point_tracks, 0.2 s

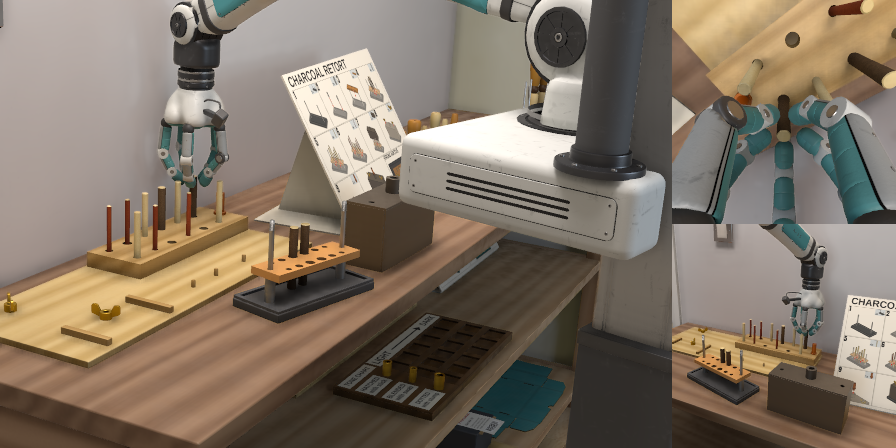R -237 -80 1862, -6 96 29, -91 -17 38, 24, tips 0 -20 147, 19 -6 147, 12 16 147, -11 16 147, -19 -6 146. Base. Camera 580, 6 -96 -29
0: (194.4, 103.8, 1.827)
1: (204.0, 177.0, 1.854)
2: (181.3, 172.9, 1.870)
3: (0.000, -0.020, 0.147)
4: (0.019, -0.006, 0.147)
5: (0.012, 0.016, 0.147)
6: (-0.011, 0.016, 0.147)
7: (-0.019, -0.006, 0.146)
base: (0.000, 0.000, 0.000)

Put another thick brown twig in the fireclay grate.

0: (194.3, 103.8, 1.827)
1: (201.8, 176.7, 1.855)
2: (183.3, 173.4, 1.868)
3: (0.000, -0.014, 0.147)
4: (0.014, -0.004, 0.147)
5: (0.009, 0.012, 0.147)
6: (-0.009, 0.012, 0.147)
7: (-0.015, -0.004, 0.146)
